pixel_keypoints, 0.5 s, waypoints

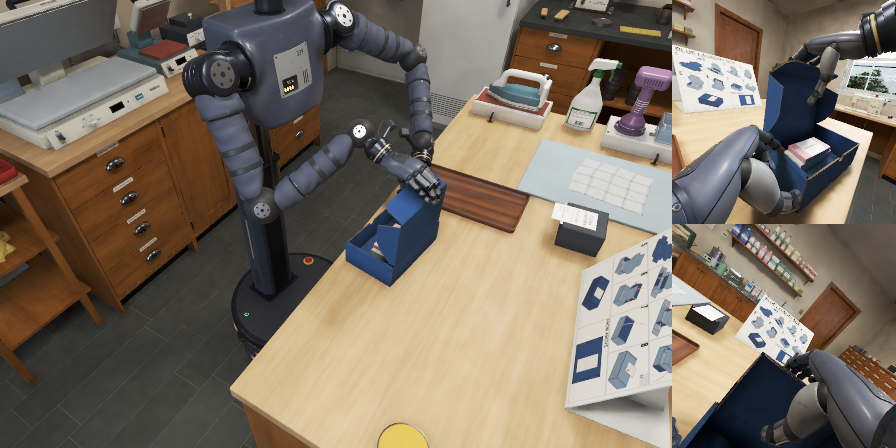R 219 -72 1146, 38 83 42, 72 2 -70, 81, tips 15 -1 125, 21 94 125, 4 95 126, -12 96 122, -27 94 107. L 209 -68 1323, -56 83 -2, -51 -32 80, 37, tips 15 -13 124, 14 -86 126, 6 -44 74, -10 -40 66, -21 -39 60. Base. Camera 1799, -1 -74 -68

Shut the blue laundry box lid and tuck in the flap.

R571400502568462505604462501t500500500i500500500m500501500r500500500l499502499 L591418502564464501574471506t500500500i498506499m500500499l500500500 B500500500
